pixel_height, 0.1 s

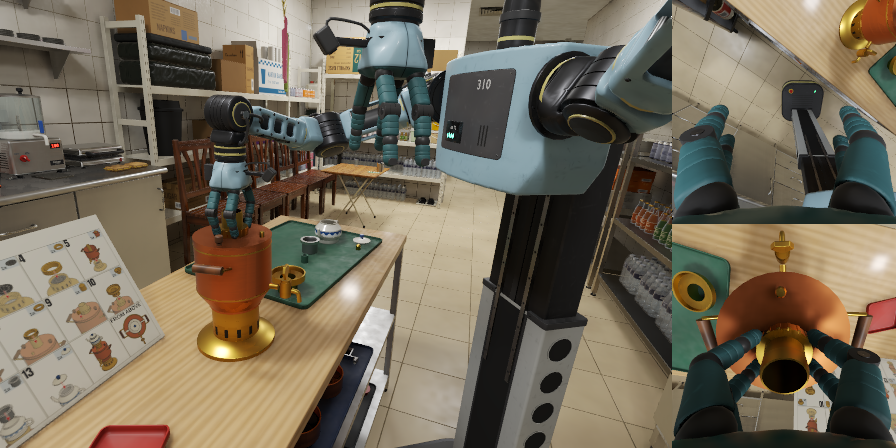R -200 245 716, -1 100 0, -17 0 -98, 44, tips 19 -30 130, 19 31 131, -19 31 131, -19 -30 131. L 62 46 461, 0 100 0, -24 0 97, 112, tips 19 66 131, 19 -66 131, -19 -66 131, -19 66 131. Base. Camera 510, 1 31 95, 100 -5 0

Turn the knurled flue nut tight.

R232226264500499500509t500494500i500506500m500506500r500494500 L383146464500500500500 B500500500
